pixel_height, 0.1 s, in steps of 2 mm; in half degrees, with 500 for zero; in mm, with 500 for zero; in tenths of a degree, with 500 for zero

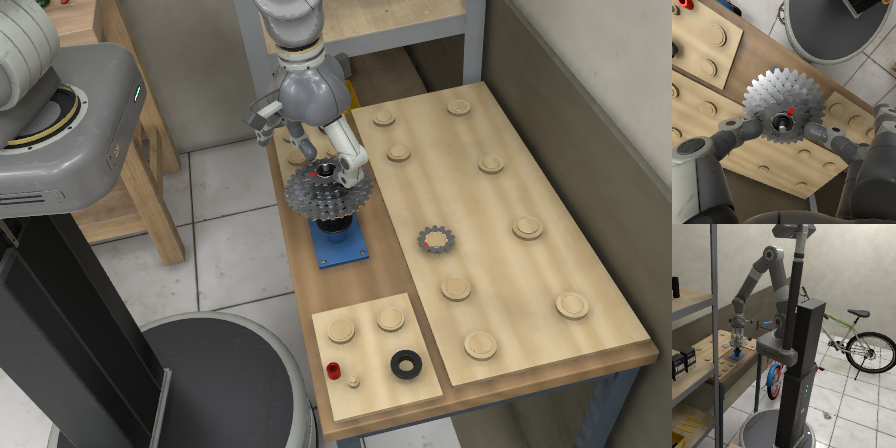R -82 608 690, 4 100 -2, -63 4 78, 52, tips 0 -39 161, 30 117 163, 0 37 164, -30 116 164. Base. Camera 1567, -8 73 68, 99 11 0

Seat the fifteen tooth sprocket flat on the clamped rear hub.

R324154486502495504502t500499501i500508494m500501501r500509493 B500500500
